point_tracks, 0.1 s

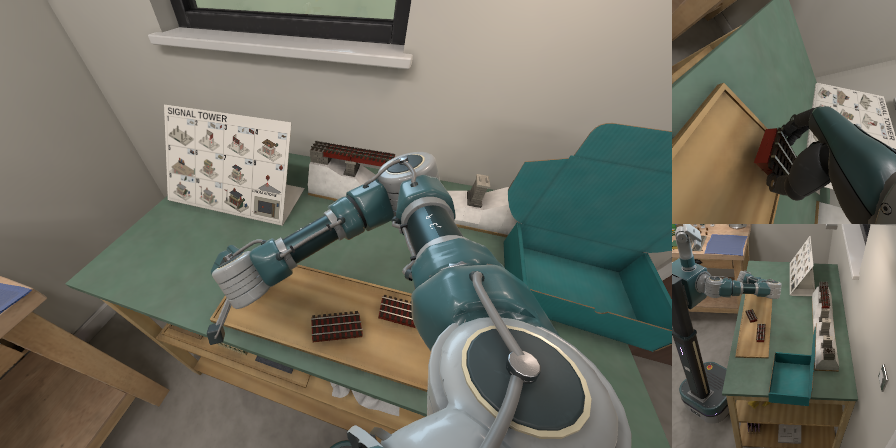R -214 125 648, 20 27 94, -91 -30 28, 45, tips 14 15 124, 24 73 125, 6 78 126, -10 41 57, -22 41 52. Base. Head -42 46. Camera 609, 0 -69 -72
0: (215.0, 269.6, 0.535)
1: (257.1, 280.1, 0.639)
2: (234.7, 270.4, 0.657)
3: (0.014, 0.015, 0.124)
4: (0.024, 0.073, 0.125)
5: (0.006, 0.078, 0.126)
6: (-0.010, 0.041, 0.057)
7: (-0.022, 0.041, 0.052)
base: (0.000, 0.000, 0.000)
head: (-0.733, 0.801)

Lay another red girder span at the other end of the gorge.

0: (228.3, 250.2, 0.531)
1: (267.2, 264.6, 0.634)
2: (250.7, 255.5, 0.651)
3: (0.016, 0.035, 0.121)
4: (0.023, 0.062, 0.123)
5: (0.006, 0.067, 0.123)
6: (-0.010, 0.042, 0.056)
7: (-0.021, 0.042, 0.051)
